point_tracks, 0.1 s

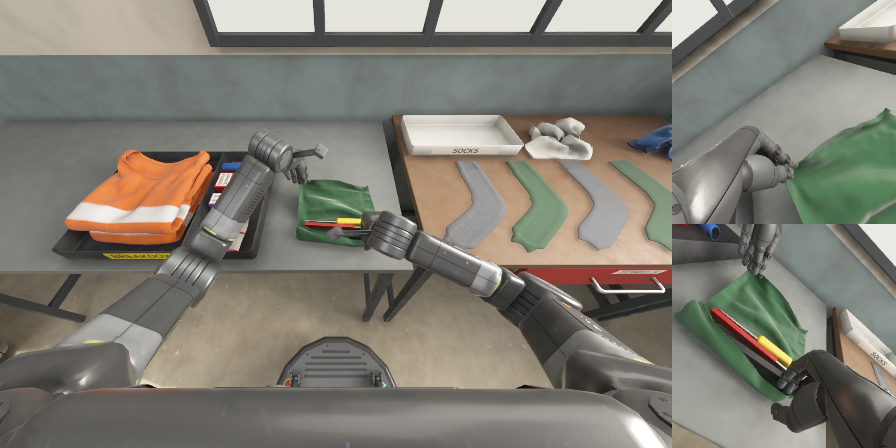R 84 47 619, 0 58 82, 0 -82 58, 20, tips 15 29 125, 21 64 126, 4 65 125, -12 65 121, -28 66 109. L -101 -136 692, 11 54 83, 0 84 -55, 0, tips 17 -46 125, 22 -56 127, 4 -44 124, -13 -47 121, -28 -49 109. Base. Head 0 52. Camera 562, 0 -58 -82
0: (371.3, 213.3, 0.521)
1: (365.8, 246.2, 0.607)
2: (364.8, 233.6, 0.631)
3: (0.015, 0.029, 0.125)
4: (0.021, 0.064, 0.126)
5: (0.004, 0.065, 0.125)
6: (-0.012, 0.065, 0.121)
7: (-0.028, 0.066, 0.109)
10: (291.9, 146.9, 0.592)
11: (302.0, 181.4, 0.686)
12: (302.5, 176.7, 0.697)
13: (0.017, -0.046, 0.125)
14: (0.022, -0.056, 0.127)
15: (0.004, -0.044, 0.124)
16: (-0.013, -0.047, 0.121)
17: (-0.028, -0.049, 0.109)
base: (0.000, 0.000, 0.000)
head: (0.002, 0.908)

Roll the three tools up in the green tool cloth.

0: (371.2, 214.8, 0.522)
1: (365.8, 247.5, 0.609)
2: (364.8, 234.9, 0.632)
5: (0.004, 0.064, 0.126)
6: (-0.012, 0.064, 0.122)
10: (291.9, 146.8, 0.592)
11: (302.0, 181.3, 0.686)
12: (302.5, 176.6, 0.697)
13: (0.022, -0.092, 0.095)
14: (0.018, -0.023, 0.111)
15: (0.006, -0.034, 0.118)
16: (-0.013, -0.047, 0.122)
